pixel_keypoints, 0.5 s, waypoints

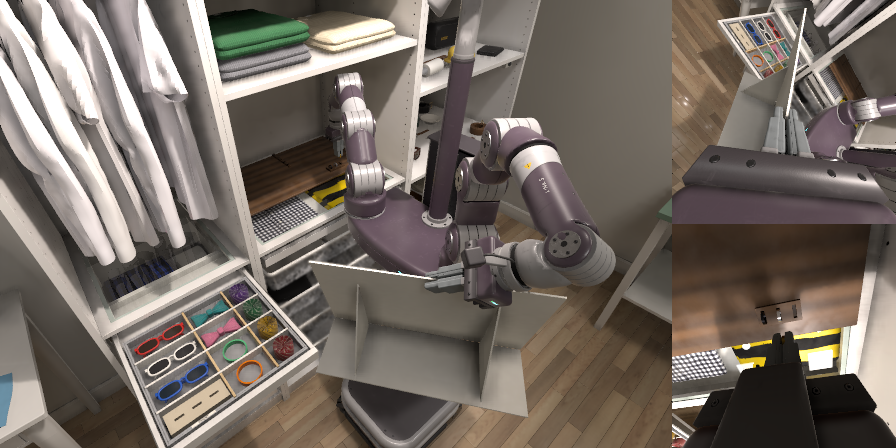R 11 -304 1659, 3 76 64, 78 -42 46, 5. L 168 98 657, -61 26 75, 16 -88 44, 7. Base. Camera 959, -4 -78 -63

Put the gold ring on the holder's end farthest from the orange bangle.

R500353496499393498502392495 L662575492597583491596600496 B611550501
